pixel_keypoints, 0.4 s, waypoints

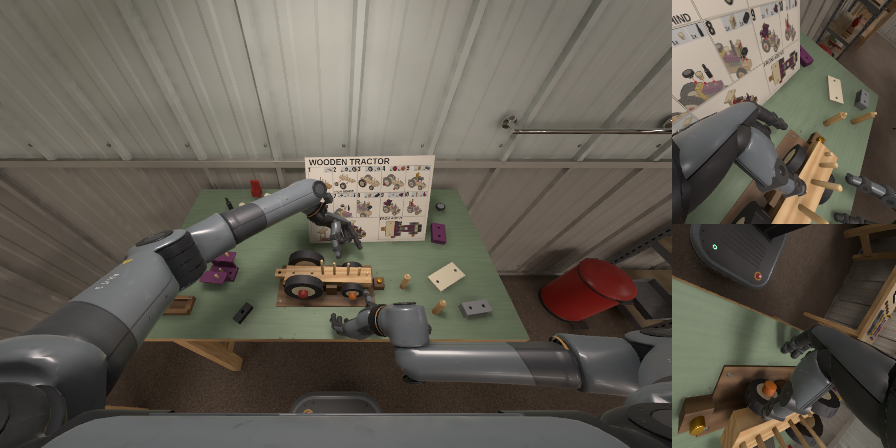R 53 232 653, -18 -26 95, -60 79 10, 85, tips 17 -2 124, 28 97 126, 6 101 125, -17 101 121. L 36 79 727, 32 95 -3, -60 17 -78, 56, tips 17 2 123, 28 -97 126, 6 -44 75, -13 -40 67. Base. Head 0 50. Camera 1526, 0 -64 -77

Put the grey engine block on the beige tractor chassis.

R569647481552600501539637474t500515500i498484499m500481500r502480500 L471471432488530462495519451t500486500i499510499m500500500r500500500 B500500500 E500500
